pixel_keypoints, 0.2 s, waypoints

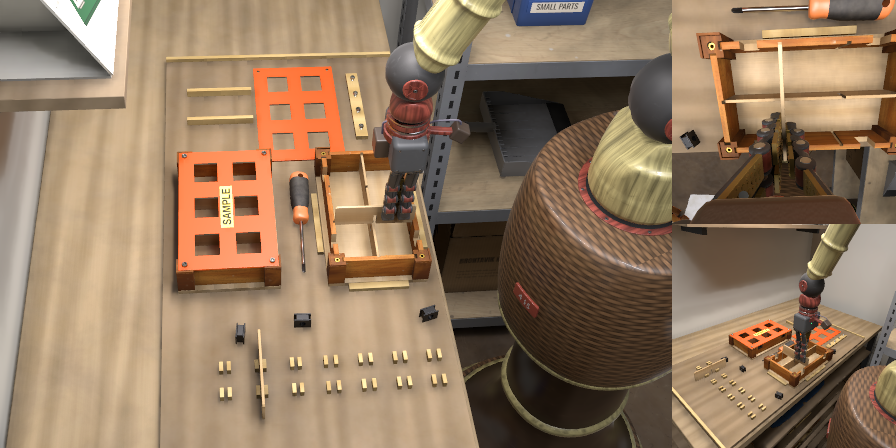R 95 -27 1510, -5 66 75, -10 -75 65, 3. Base. Camera 1208, 5 -65 -75

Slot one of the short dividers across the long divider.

R564401503557486504556473502 B500500500
